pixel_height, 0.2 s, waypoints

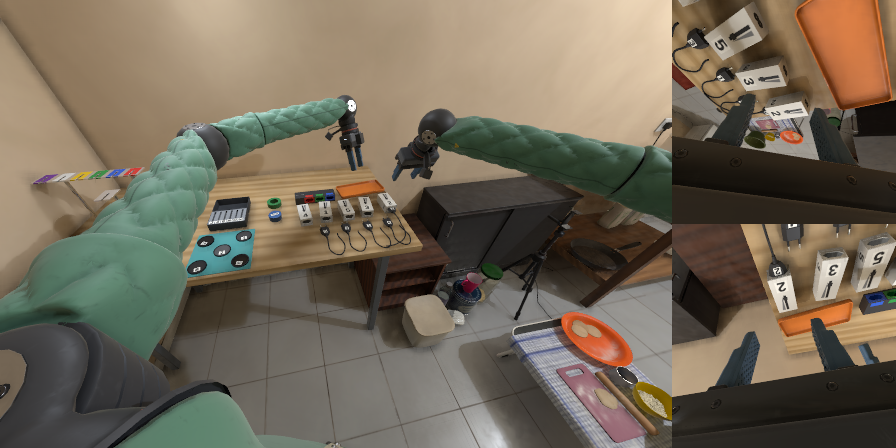R 228 355 682, -11 87 48, -98 0 -22, 58. L 83 389 833, 25 92 -31, 45 17 88, 61. Camera 545, 0 64 77, 100 0 0

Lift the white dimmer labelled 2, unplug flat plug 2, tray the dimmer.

R402174189502499500500 L364166142500519495500
